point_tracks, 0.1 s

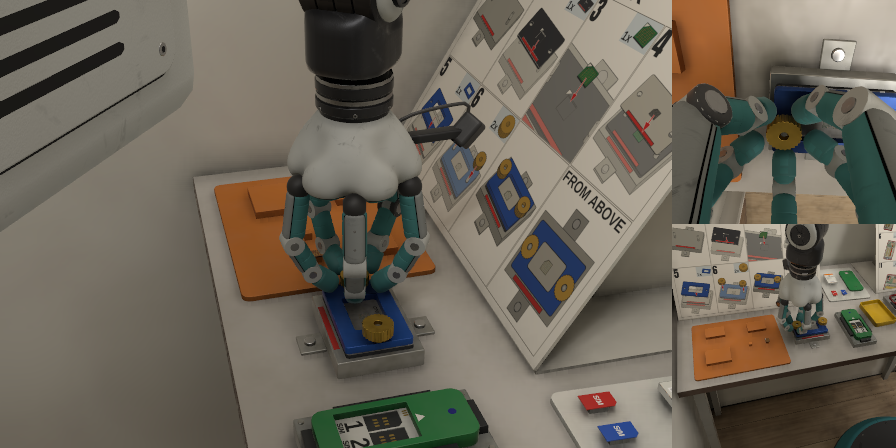R 16 40 699, 1 87 50, -60 41 -69, 29, tips 0 -22 146, 22 -7 146, 14 18 147, -13 18 146, -22 -7 147. Camera 427, -1 -87 -50
0: (353.5, 141.9, 0.639)
1: (369.4, 257.8, 0.716)
2: (336.4, 283.0, 0.682)
3: (0.000, -0.022, 0.146)
4: (0.022, -0.007, 0.146)
5: (0.014, 0.018, 0.147)
6: (-0.013, 0.018, 0.146)
7: (-0.022, -0.007, 0.147)

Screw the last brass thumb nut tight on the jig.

0: (353.2, 142.5, 0.639)
1: (368.9, 258.8, 0.715)
2: (336.5, 283.0, 0.683)
3: (0.000, -0.021, 0.146)
4: (0.019, -0.007, 0.147)
5: (0.012, 0.017, 0.147)
6: (-0.012, 0.016, 0.146)
7: (-0.019, -0.006, 0.147)
